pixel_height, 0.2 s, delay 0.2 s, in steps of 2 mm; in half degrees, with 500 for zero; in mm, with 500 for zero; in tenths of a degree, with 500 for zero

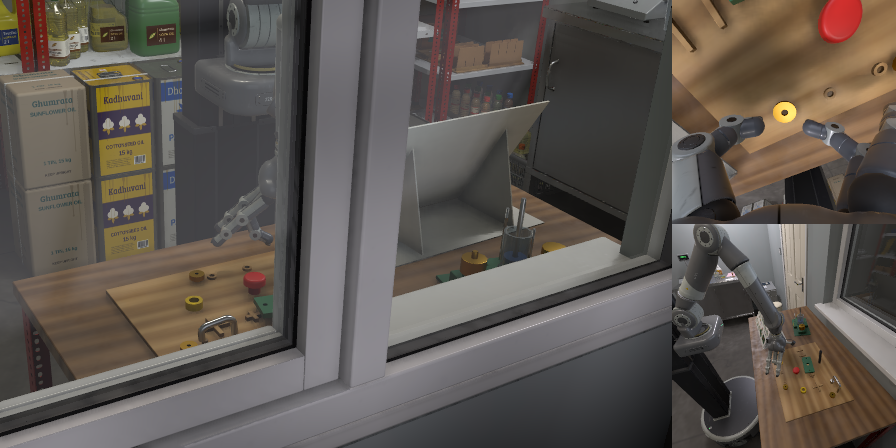R -51 771 1536, -2 100 0, -100 -2 -2, 47, tips 0 -36 158, 30 125 157, 0 34 160, -30 125 157. Base. Camera 1641, 2 43 90, 100 -6 0

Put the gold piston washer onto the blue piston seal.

R283243434500501500501t500500500i500500500m500500500r500500500 B500500500
